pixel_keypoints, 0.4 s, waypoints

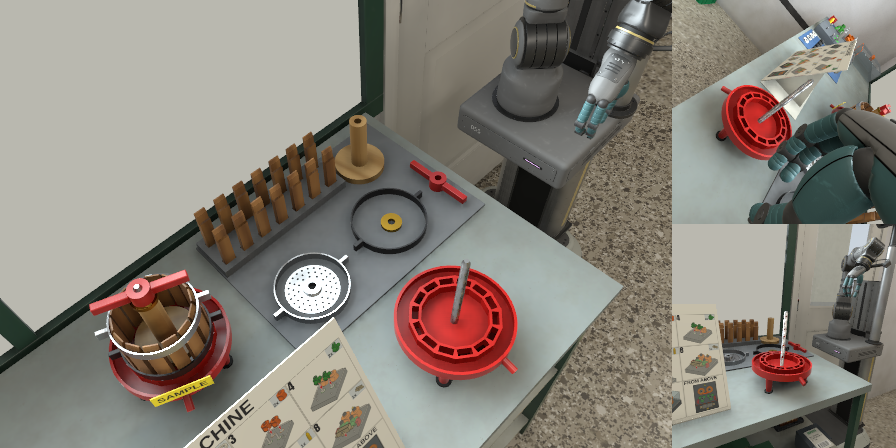R 412 -159 969, 6 59 80, -72 58 -38, 28, tips 13 19 104, 20 59 105, 5 60 105. Base. Camera 1024, -6 -59 -80

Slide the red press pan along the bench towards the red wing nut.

R772397546773464531766497521t500500500i500500500
